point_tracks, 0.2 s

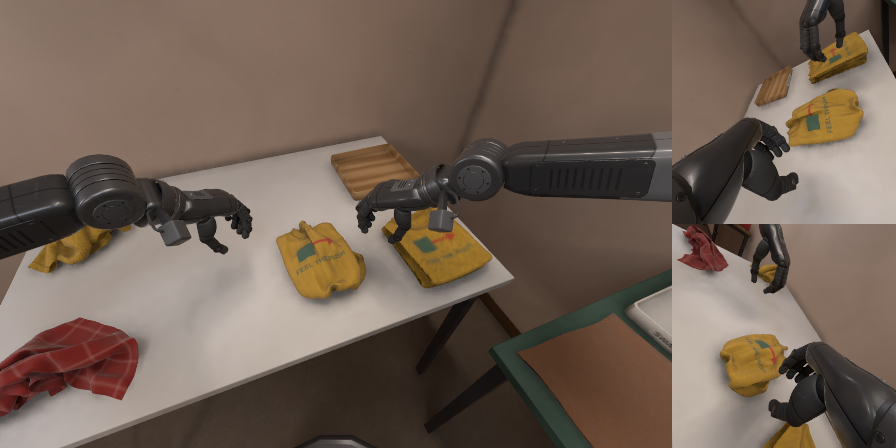R 85 16 563, -9 65 76, -87 -42 26, 40, tips 15 19 124, 21 74 125, 4 75 125, -13 75 121, -27 77 109. L -197 30 545, 5 65 76, -62 61 -49, 32, tips 15 -23 124, 21 -70 125, 4 -71 125, -13 -71 121, -28 -73 109. Base. Head 0 42. Camera 1347, 0 -69 -72
0: (393.0, 185.5, 0.472)
1: (392.4, 237.7, 0.555)
2: (364.6, 224.6, 0.571)
3: (0.015, 0.019, 0.124)
4: (0.021, 0.074, 0.125)
5: (0.004, 0.075, 0.125)
6: (-0.013, 0.075, 0.121)
7: (-0.027, 0.077, 0.109)
10: (207.8, 192.7, 0.454)
11: (220.9, 247.6, 0.533)
12: (242.6, 230.1, 0.558)
13: (0.015, -0.023, 0.124)
14: (0.021, -0.070, 0.125)
15: (0.004, -0.071, 0.125)
16: (-0.013, -0.071, 0.121)
17: (-0.028, -0.073, 0.109)
base: (0.000, 0.000, 0.000)
head: (0.000, 0.732)

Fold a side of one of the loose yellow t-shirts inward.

0: (396.2, 178.7, 0.482)
1: (396.1, 231.0, 0.564)
2: (367.5, 219.7, 0.578)
5: (0.004, 0.076, 0.125)
10: (210.2, 195.2, 0.452)
11: (223.6, 249.6, 0.531)
12: (245.6, 231.9, 0.556)
head: (-0.003, 0.731)
